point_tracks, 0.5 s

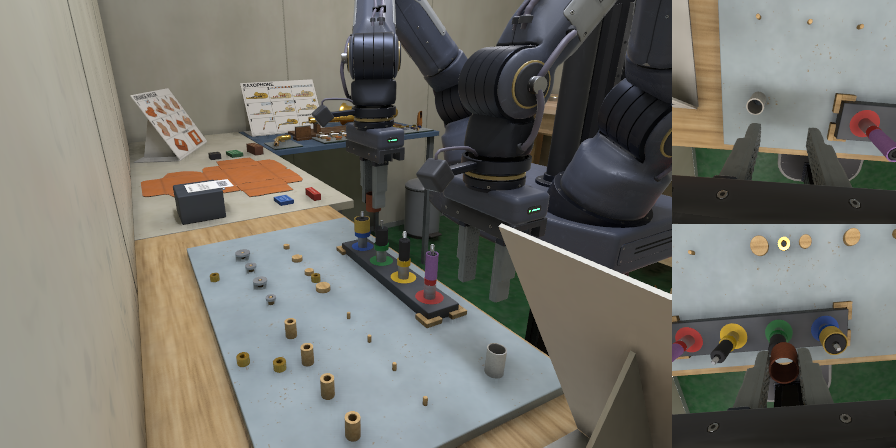R 64 -44 712, 3 93 37, -43 -32 84, 25. L 175 67 498, 4 93 37, -43 -32 84, 42. Base. Camera 1174, -3 -93 -37
0: (372.7, 125.5, 0.668)
1: (379.4, 200.5, 0.693)
2: (366.1, 193.5, 0.731)
10: (492.0, 182.0, 0.453)
11: (463.6, 268.2, 0.524)
12: (501.5, 291.0, 0.472)
base: (0.000, 0.000, 0.000)

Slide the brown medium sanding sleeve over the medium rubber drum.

0: (381.6, 134.4, 0.668)
1: (387.7, 208.7, 0.695)
2: (375.1, 202.0, 0.730)
10: (512.5, 239.4, 0.440)
11: (480.1, 320.2, 0.510)
12: (521.1, 349.5, 0.458)
